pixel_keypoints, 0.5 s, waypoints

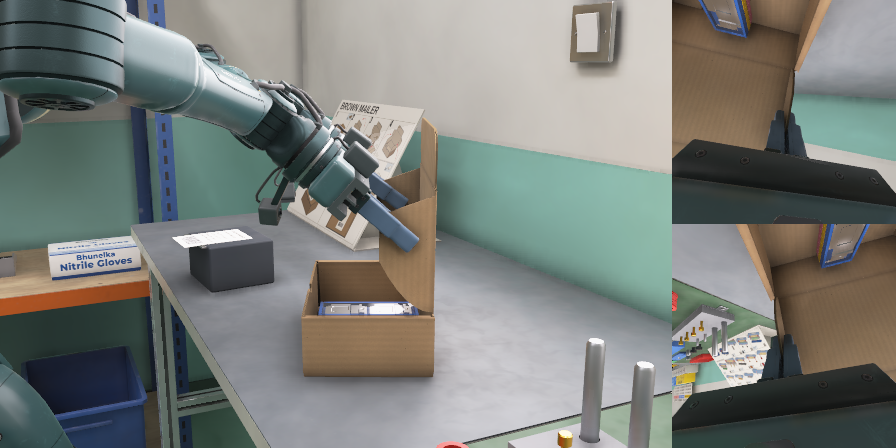R 77 15 801, 76 64 13, 3 -23 97, 2. L 87 -34 1010, 81 58 8, 6 -22 97, 2. Base. Camera 358, -1 -97 -22

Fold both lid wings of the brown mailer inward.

R455452529546532518547525512 L464428494542475493542479497
